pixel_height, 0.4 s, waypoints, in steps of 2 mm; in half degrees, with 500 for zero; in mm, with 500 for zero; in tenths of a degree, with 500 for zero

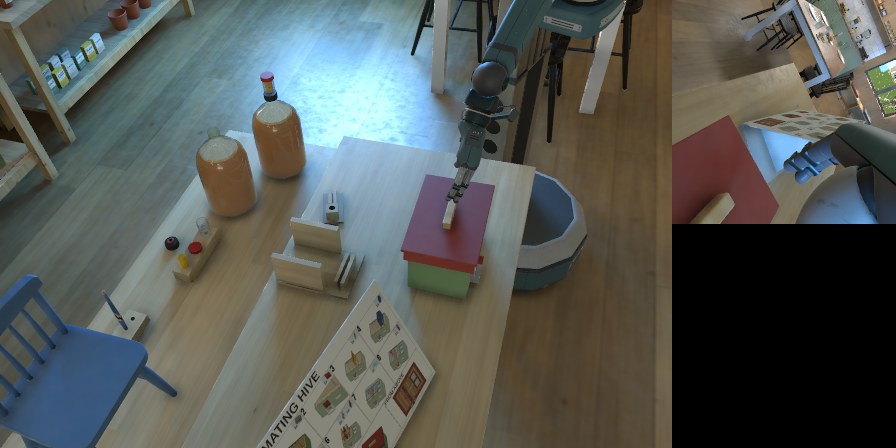R 201 977 1009, -31 95 5, -20 -1 -98, 96, tips 15 -11 123, 21 105 124, 4 105 125. Base. Camera 2065, -6 74 67, 100 8 0

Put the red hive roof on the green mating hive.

done
